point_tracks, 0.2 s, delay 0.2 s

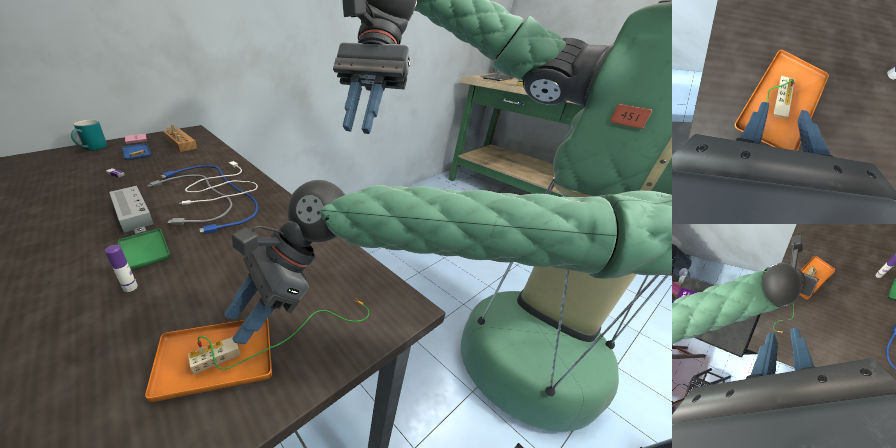R 35 -159 513, -24 97 -5, -92 -21 32, 20. L -146 148 486, -59 80 13, -48 -47 74, 42. Camera 454, 1 -84 -55
0: (374.9, 51.0, 0.519)
1: (369.1, 123.9, 0.506)
2: (345.0, 120.9, 0.519)
10: (282.7, 258.9, 0.471)
11: (232.5, 307.9, 0.509)
12: (243.0, 336.7, 0.463)

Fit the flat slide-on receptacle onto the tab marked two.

0: (362.2, 37.0, 0.569)
1: (356.8, 103.0, 0.557)
2: (335.1, 100.8, 0.569)
10: (298.0, 212.4, 0.443)
11: (243.9, 267.9, 0.482)
12: (256.3, 294.4, 0.436)
